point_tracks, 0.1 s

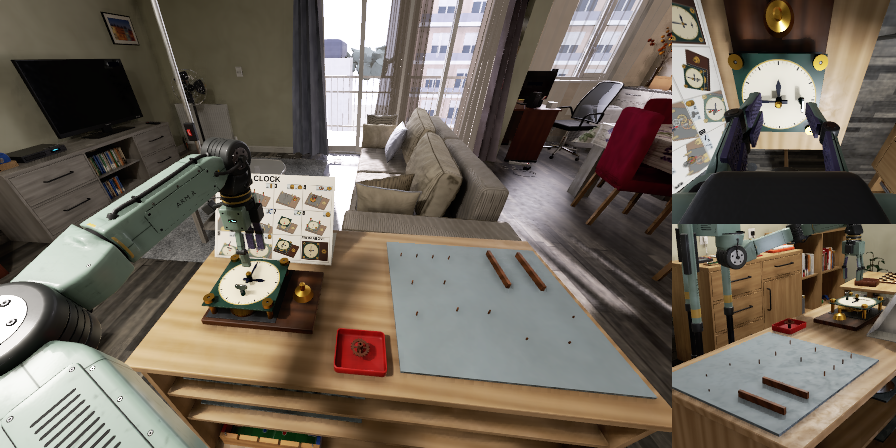R -214 69 630, 0 83 56, -10 56 -82, 56. Base. Camera 601, 0 -83 -56
0: (239.7, 209.8, 0.563)
1: (255.6, 241.1, 0.662)
2: (244.1, 260.8, 0.599)
base: (0.000, 0.000, 0.000)

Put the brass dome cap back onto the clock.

0: (259.7, 211.5, 0.534)
1: (274.6, 241.4, 0.642)
2: (261.2, 268.9, 0.559)
